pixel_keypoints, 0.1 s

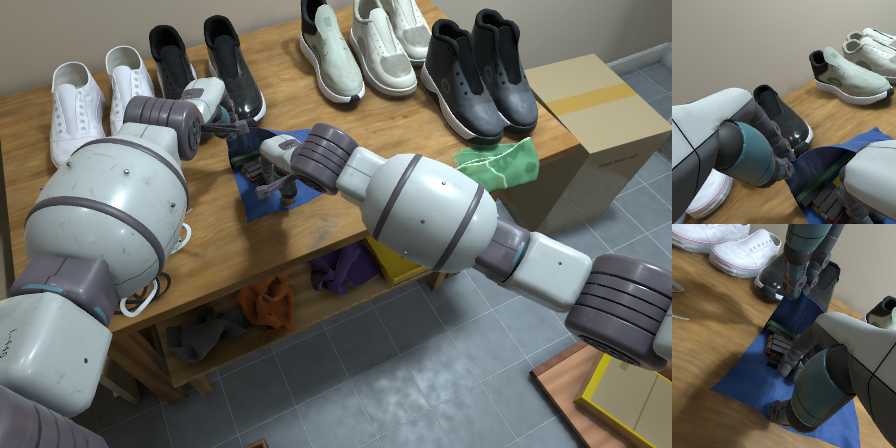R -111 -69 902, -12 51 85, -42 -80 42, 36, tips 22 30 153, 30 86 154, 6 86 154. L -203 -178 866, 12 29 95, 14 94 -31, 0, tips 22 -52 154, 30 -67 156, 6 -60 154. Base. Camera 1495, 1 -56 -83

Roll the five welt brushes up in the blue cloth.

R445391504450467502438431505t499497500i500500500m500500500 L368305496t501484494i499512495m500505498
